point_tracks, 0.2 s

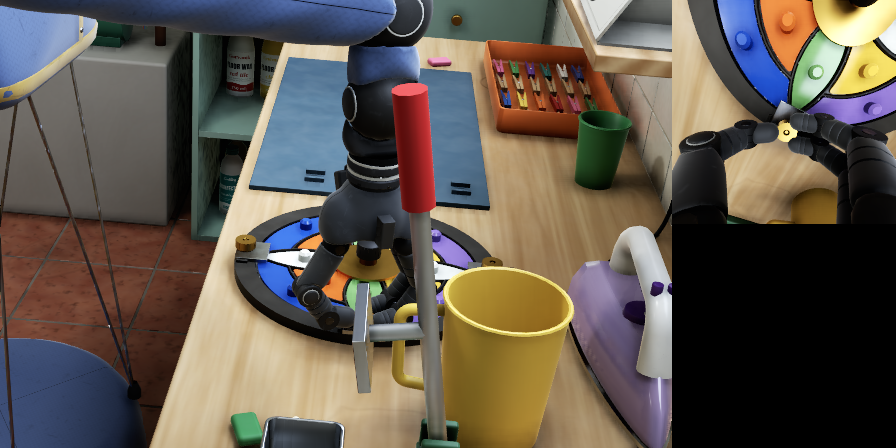R 27 111 1224, -7 88 46, 94 -9 32, 11, tips 0 -18 158, 15 16 159, -15 16 159. Base. Camera 1522, 7 -89 -46
0: (368.6, 227.2, 1.169)
1: (346.0, 324.3, 1.219)
2: (372.3, 321.1, 1.229)
3: (0.000, -0.018, 0.158)
4: (0.015, 0.016, 0.159)
5: (-0.015, 0.016, 0.159)
base: (0.000, 0.000, 0.000)

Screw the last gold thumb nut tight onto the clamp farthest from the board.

0: (369.1, 227.0, 1.169)
1: (350.7, 321.4, 1.225)
2: (368.6, 323.5, 1.224)
3: (0.000, -0.009, 0.153)
4: (0.015, 0.010, 0.156)
5: (-0.015, 0.010, 0.156)
